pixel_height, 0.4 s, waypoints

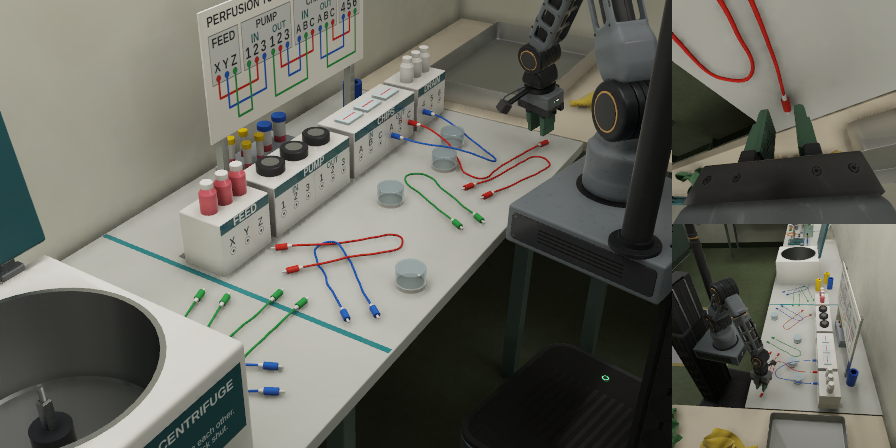R 467 843 1791, 15 98 12, -59 -1 81, 26. Base. Camera 903, -1 53 85, 100 2 0

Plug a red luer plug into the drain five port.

R539141015500501500500 B500500500
